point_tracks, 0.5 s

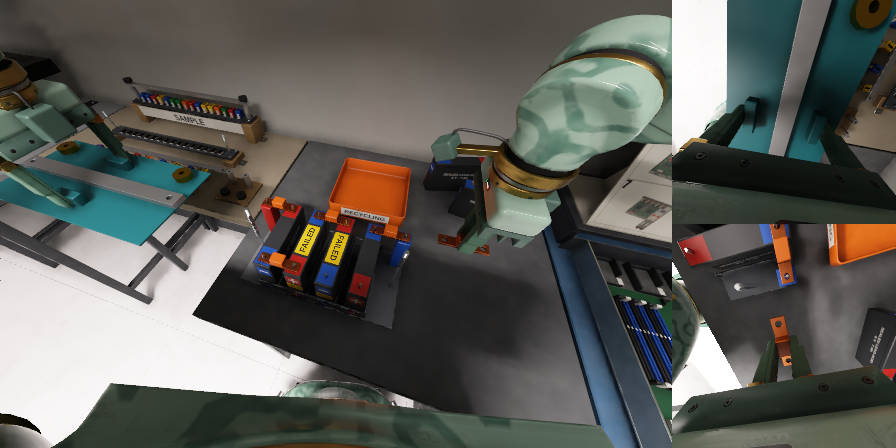R 201 24 343, 0 60 80, 31 -76 58, 17. L -396 -79 366, 0 60 80, 31 -76 57, 99. Base. Head 4 53. Camera 453, 0 -60 -80
0: (517.2, 178.9, 0.247)
1: (466.4, 248.3, 0.333)
2: (465.6, 229.1, 0.354)
10: (6.2, 98.0, 0.270)
11: (123.5, 153.4, 0.400)
12: (55.3, 200.5, 0.332)
base: (0.000, 0.000, 0.000)
head: (0.068, 0.925)

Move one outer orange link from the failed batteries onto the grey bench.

0: (511.5, 224.0, 0.337)
1: (472.6, 265.6, 0.427)
2: (472.2, 256.7, 0.438)
10: (4.6, 96.7, 0.268)
11: (120.4, 154.3, 0.396)
12: (57.7, 197.5, 0.334)
